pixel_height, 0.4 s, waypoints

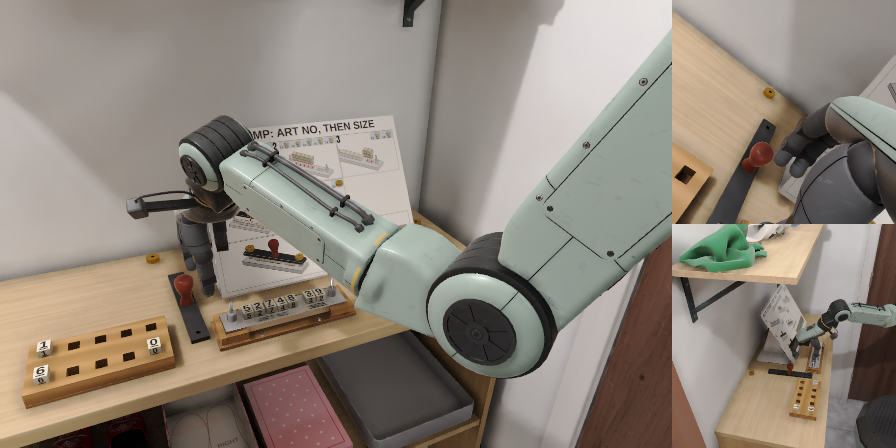R -199 406 627, 0 100 0, -42 0 91, 59, tips 19 19 149, 31 97 150, 8 96 150, -14 48 80. Camera 508, 1 45 89, 100 -3 0

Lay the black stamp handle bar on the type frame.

R181283086500500501493t500503500i500493500m501493500r501500500
